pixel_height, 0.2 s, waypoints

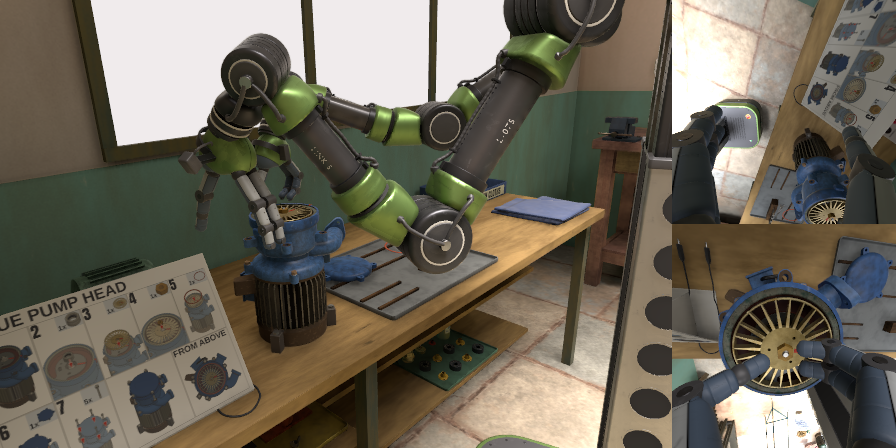R -135 277 1015, 7 99 9, 60 -12 79, 26, tips 0 -23 129, 12 20 130, -12 21 131. L -159 222 675, 0 100 0, -84 0 54, 126, tips 0 75 145, 12 -74 147, -12 -74 147. Base. Camera 592, -1 31 95, 100 4 0

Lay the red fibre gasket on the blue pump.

R279200319500500500501t500499500i500500500m500500500 L235228370500500500500 B500500500
